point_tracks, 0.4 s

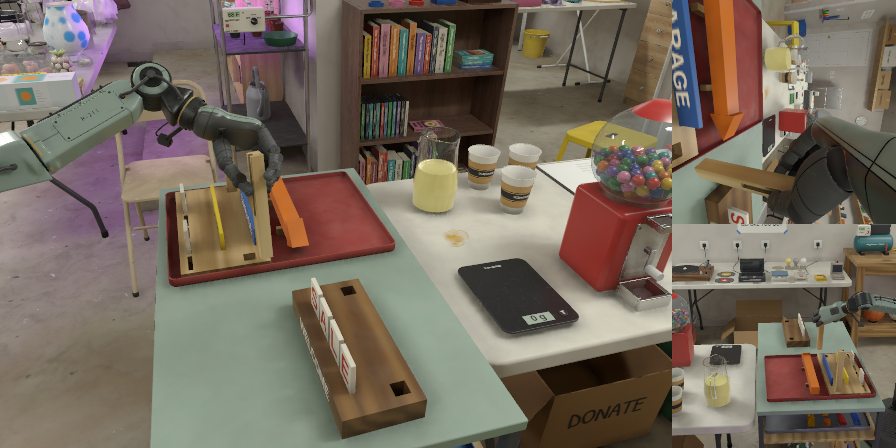R -146 -74 983, 41 88 -24, 84 -27 48, 17, tips 20 36 149, 27 72 151, 5 72 150, -17 66 145. Base. Camera 650, 1 -85 -52
0: (233.6, 129.8, 1.011)
1: (248.0, 185.7, 0.974)
2: (266.2, 181.0, 0.992)
3: (0.020, 0.036, 0.149)
4: (0.027, 0.072, 0.151)
5: (0.005, 0.072, 0.150)
6: (-0.017, 0.066, 0.145)
base: (0.000, 0.000, 0.000)

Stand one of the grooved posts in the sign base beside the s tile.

0: (236.0, 136.5, 0.976)
1: (268.9, 189.1, 0.953)
2: (277.7, 185.1, 0.968)
3: (0.021, 0.055, 0.143)
4: (0.026, 0.058, 0.146)
5: (0.005, 0.068, 0.147)
6: (-0.016, 0.064, 0.145)
